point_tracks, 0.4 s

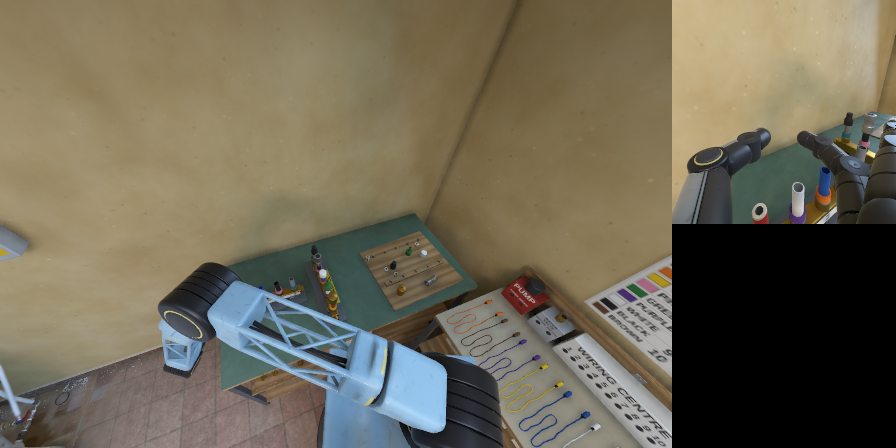R -433 244 908, 20 -71 67, 98 20 -8, 35, tips 0 -30 176, 30 124 157, 0 28 178, -30 124 157. Base. Head 3 47. Camera 1103, 0 -68 -73
0: (211.1, 312.1, 0.827)
1: (221.9, 281.6, 0.910)
2: (234.5, 284.6, 0.906)
3: (0.000, -0.030, 0.176)
4: (0.030, 0.124, 0.157)
5: (0.000, 0.028, 0.178)
6: (-0.030, 0.124, 0.157)
base: (0.000, 0.000, 0.000)
head: (0.054, 0.820)

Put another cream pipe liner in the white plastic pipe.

0: (227.3, 292.0, 0.813)
1: (243.0, 265.9, 0.908)
2: (254.6, 272.1, 0.902)
4: (0.030, 0.125, 0.157)
